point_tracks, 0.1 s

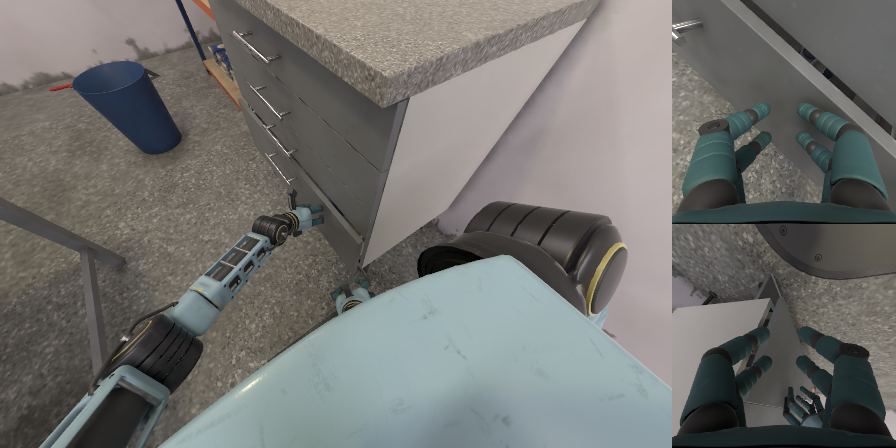R 47 187 629, 3 -6 100, -93 37 6, 28, tips 19 -22 131, 19 22 131, -19 22 131, -19 -22 131. L -74 -42 748, 39 -26 88, 92 6 -39, 27, tips 19 21 131, 19 -22 131, -19 -22 131, -19 22 131. Camera 991, 0 -52 -85
0: (353.8, 308.6, 0.509)
1: (359.7, 286.5, 0.628)
2: (343.7, 292.7, 0.630)
3: (0.019, -0.022, 0.131)
4: (0.019, 0.022, 0.131)
5: (-0.019, 0.022, 0.131)
6: (-0.019, -0.022, 0.131)
10: (292.7, 219.5, 0.642)
11: (319.1, 210.9, 0.739)
12: (306.7, 210.3, 0.757)
13: (0.019, 0.021, 0.131)
14: (0.019, -0.022, 0.131)
15: (-0.019, -0.022, 0.131)
16: (-0.019, 0.022, 0.131)

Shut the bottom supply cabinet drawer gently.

0: (353.8, 308.6, 0.510)
1: (359.7, 286.5, 0.628)
2: (343.8, 292.6, 0.631)
5: (-0.019, 0.023, 0.131)
10: (297.2, 217.0, 0.646)
11: (323.5, 208.8, 0.742)
12: (309.7, 208.1, 0.762)
13: (0.019, 0.026, 0.132)
14: (0.019, -0.023, 0.131)
15: (-0.019, -0.023, 0.131)
